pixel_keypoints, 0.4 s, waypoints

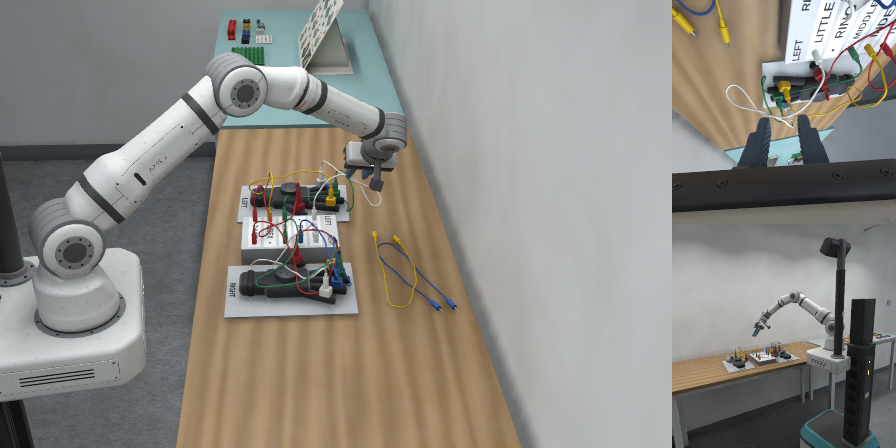R 49 -117 1887, -28 32 91, -96 -5 -28, 28. Base. Camera 1051, 1 -86 -51

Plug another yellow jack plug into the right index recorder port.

R544470507550478509530478516
